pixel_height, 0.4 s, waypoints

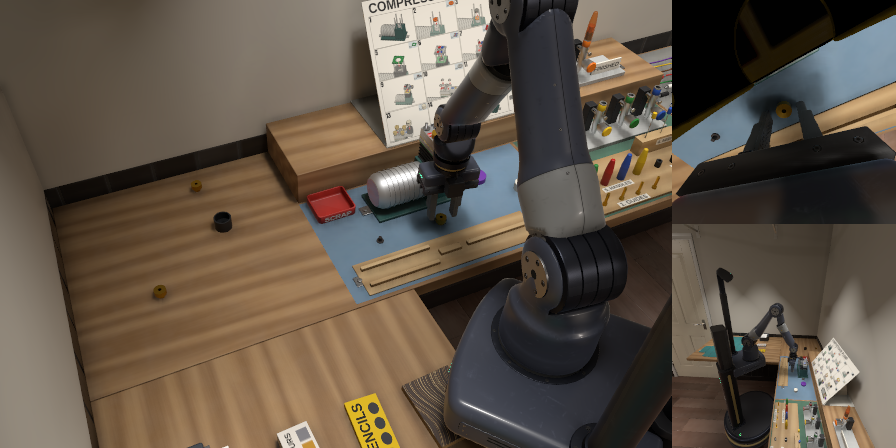R 222 930 972, 0 100 0, 97 0 23, 37. Base. Camera 964, 0 71 71, 100 -1 0

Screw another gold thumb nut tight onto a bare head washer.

R440214021500500500500 B500500500
